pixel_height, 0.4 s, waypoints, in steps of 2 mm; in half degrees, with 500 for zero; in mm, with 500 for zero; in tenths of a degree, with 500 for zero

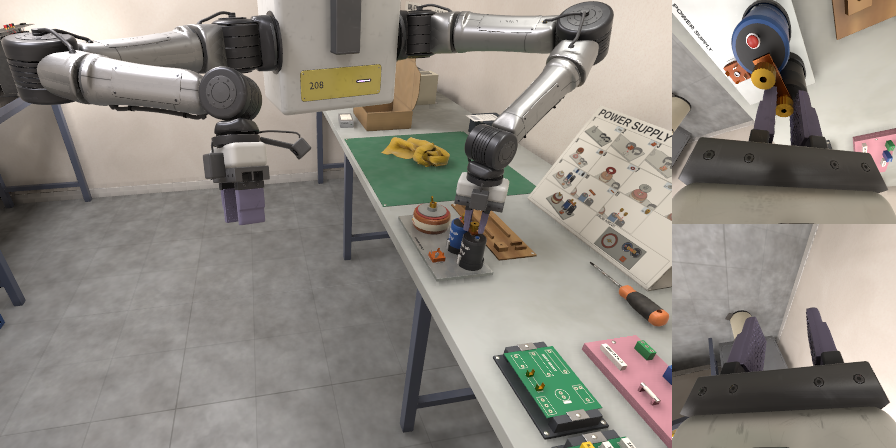R -139 319 552, 7 91 -40, 56 -37 -74, 46. L 298 470 774, 0 100 0, 92 0 -40, 19. Base. Camera 1429, 0 52 85, 100 0 0

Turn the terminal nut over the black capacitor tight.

R243214555 L474222480500531500481 B500500500
